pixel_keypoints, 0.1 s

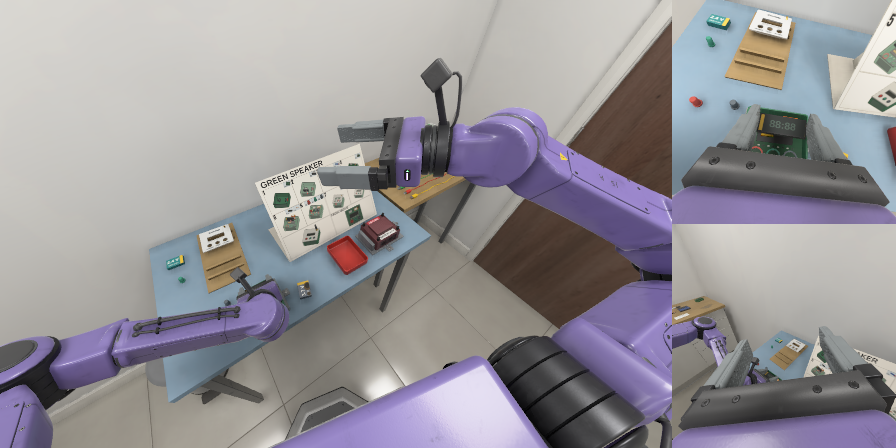R 3 -109 346, -93 -8 35, 27 -80 53, 94. L -228 178 641, -41 -5 91, 84 -40 36, 65. Base. Head -19 48. Camera 696, 0 -67 -74

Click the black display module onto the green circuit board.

R583390501 L428631491435595490409616495
